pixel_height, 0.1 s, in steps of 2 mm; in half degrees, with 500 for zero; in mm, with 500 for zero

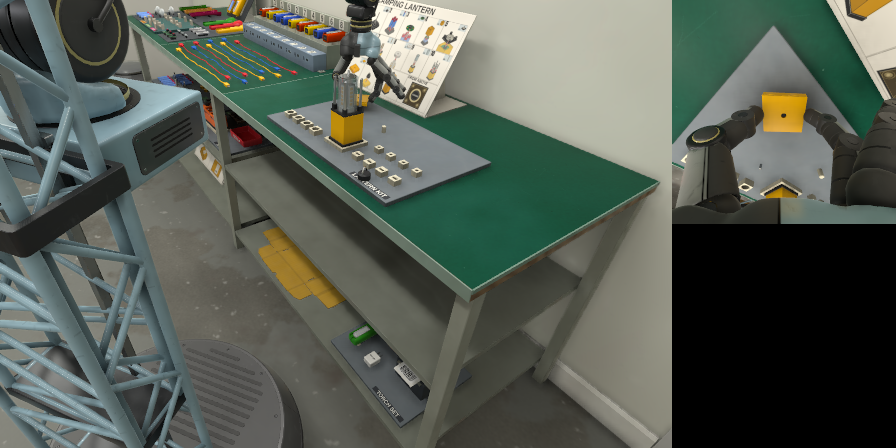R 78 434 1238, 2 100 0, 98 -2 -19, 54, tips 0 -40 176, 30 124 157, 0 38 181, -30 126 155. Camera 1288, 1 60 80, 100 -2 0

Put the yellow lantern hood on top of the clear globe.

R358091429500500500485t500506499i500503497m500489498r500500500
